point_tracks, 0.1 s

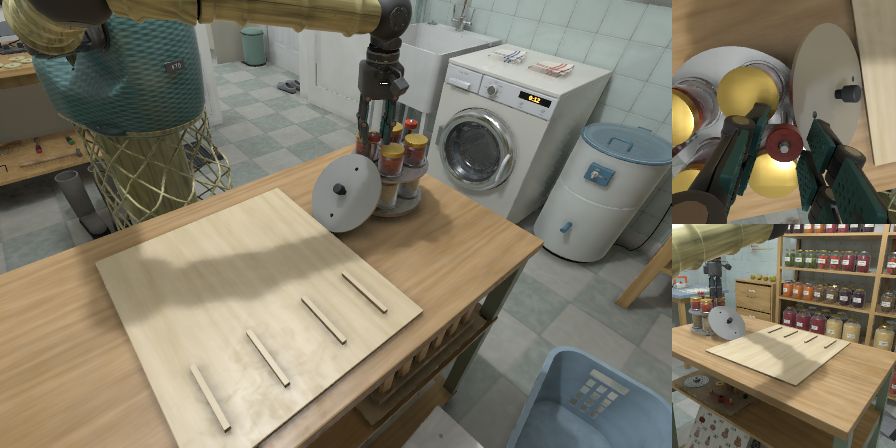R 85 -202 797, -3 76 65, -99 7 -12, 36. Base. Camera 565, 3 -76 -65
0: (379.5, 76.2, 0.719)
1: (385.9, 131.3, 0.801)
2: (361.1, 132.2, 0.794)
base: (0.000, 0.000, 0.000)

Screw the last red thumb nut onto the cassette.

0: (379.3, 76.1, 0.719)
1: (383.2, 128.7, 0.809)
2: (363.3, 134.6, 0.785)
